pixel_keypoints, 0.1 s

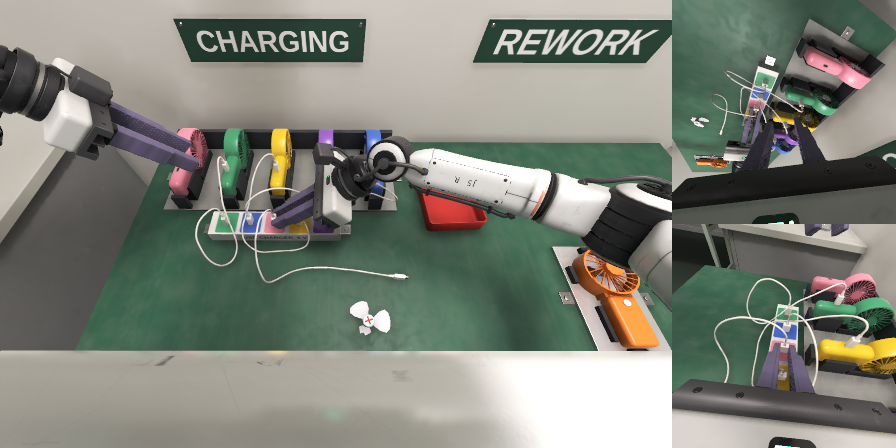R -113 -13 579, -76 34 55, 1 -85 52, 15. L -250 -116 473, 50 19 85, -50 -74 46, 38. Base. Head 0 58. Camera 530, 0 -53 -85

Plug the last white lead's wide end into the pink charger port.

R487451493444494503444483490 L262338500 B500500500 E501500
